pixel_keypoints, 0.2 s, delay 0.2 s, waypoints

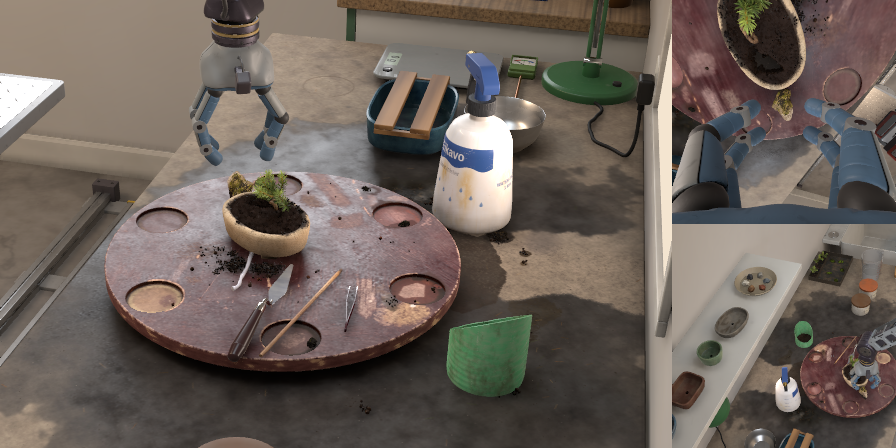R -129 -102 1480, -2 87 49, -98 9 -19, 49, tips 18 -33 147, 18 31 147, -18 31 147, -18 -31 147. Camera 786, 2 -86 -50

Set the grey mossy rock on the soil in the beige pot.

R400258503426382503379387503t500503499i500499500m500499500r500501500
